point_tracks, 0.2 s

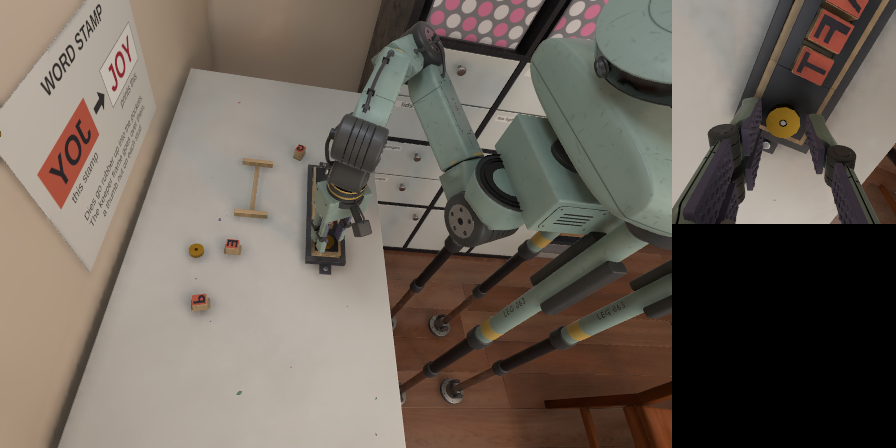R -13 23 728, -19 57 80, 88 -26 39, 34. Base. Camera 658, 18 -57 -80
0: (340.9, 197.0, 0.632)
1: (316.2, 238.5, 0.717)
2: (340.6, 231.1, 0.739)
base: (0.000, 0.000, 0.000)

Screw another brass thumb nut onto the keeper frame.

0: (336.1, 192.1, 0.619)
1: (308.9, 237.2, 0.701)
2: (338.9, 225.5, 0.730)
